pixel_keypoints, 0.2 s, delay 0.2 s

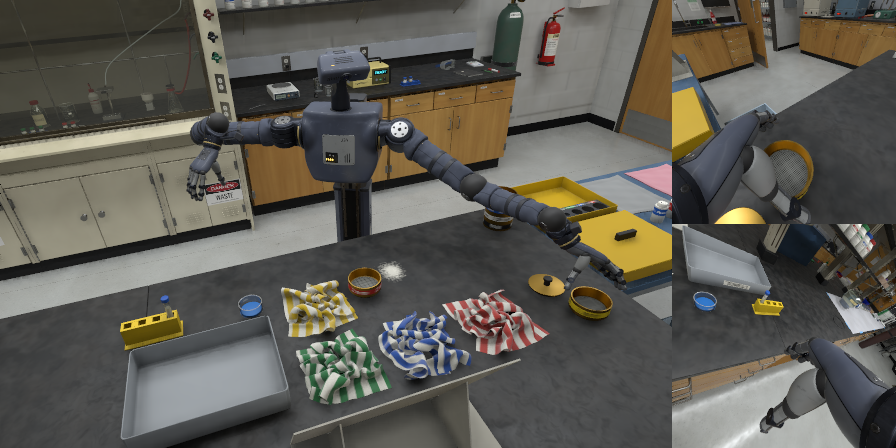R -420 -115 1460, 5 85 52, -48 48 -73, 96, tips 15 -12 123, 21 106 124, 4 106 125, -13 107 122, -28 104 102. L 718 180 1200, 1 100 -3, -100 2 8, 96, tips 15 26 115, 21 -120 116, 4 -120 117, -12 -121 113, -28 -115 95. Base. Camera 899, -5 -85 -52

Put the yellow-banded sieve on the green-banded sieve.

R368399501 L754534503t500500500i500500500m500500500r500500500l500498498 B500500500
